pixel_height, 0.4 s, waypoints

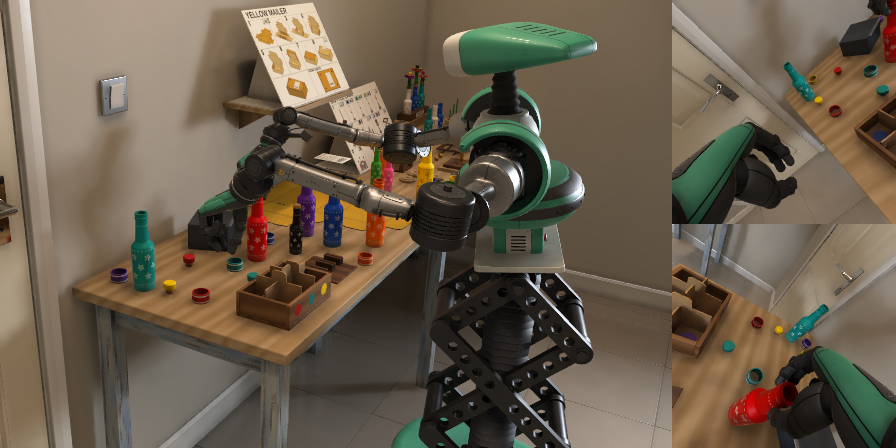R -172 646 1820, 0 100 0, -69 0 -72, 27, tips 15 24 125, 24 67 125, 6 65 126, -10 40 66, -22 39 60. L -186 580 1340, -1 100 0, 84 1 -55, 13, tips 15 -33 124, 24 -61 125, 6 -61 125, -10 -40 66, -21 -40 59. Base. Camera 822, 2 36 93, 100 -5 0

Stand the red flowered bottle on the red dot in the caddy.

R256196175500500500482t502524492i499490497m500490495r500500496l501500497 L225245242t500501500m500500500r500500500l500500500 B500500500
